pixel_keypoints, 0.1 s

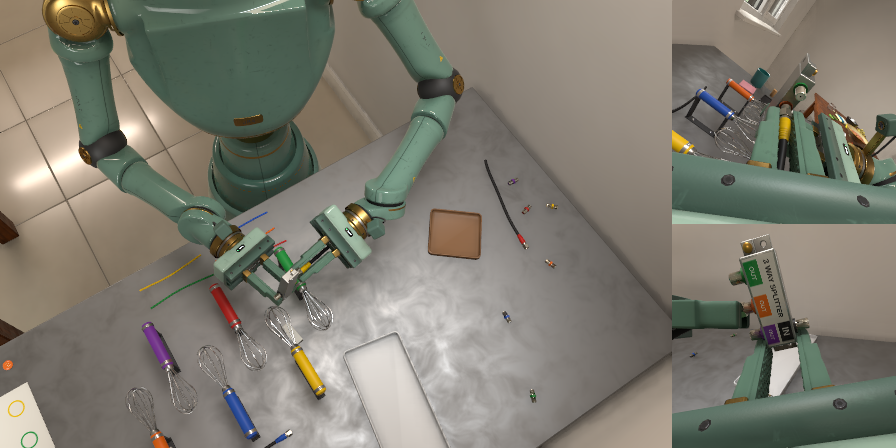R -95 121 1162, 75 61 -26, -65 60 -47, 25. L -62 83 1146, -73 63 -26, -62 -77 -10, 11. Base. Camera 1337, 0 -40 -92

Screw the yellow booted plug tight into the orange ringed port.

R400537500451594495442606505 L508498500459563505470576494
